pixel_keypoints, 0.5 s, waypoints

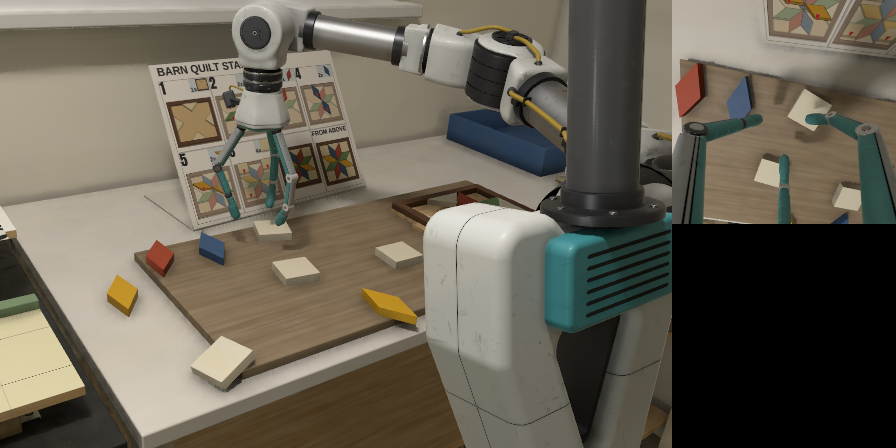R -123 -22 1131, -5 91 40, 96 -7 29, 70, tips 0 -41 200, 36 21 200, -36 21 200. Base. Camera 1316, 7 -91 -41

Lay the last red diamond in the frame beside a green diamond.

R327404436297517437360510443t500500500i500500500m500500500 B500500500
